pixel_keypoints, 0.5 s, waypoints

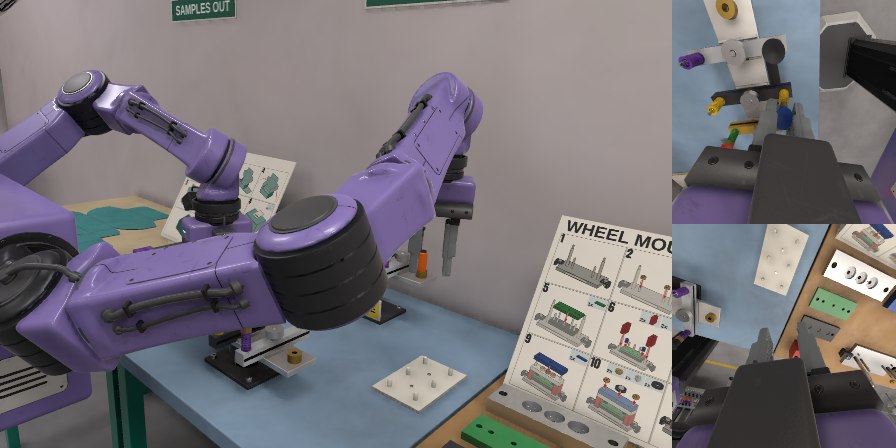R 131 55 732, -4 96 27, 98 9 -18, 34. L -181 110 812, -4 96 27, -88 9 -46, 20. Base. Camera 477, 4 -96 -27

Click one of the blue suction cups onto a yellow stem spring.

R601430500 L381504505377616511389613499 B500500500
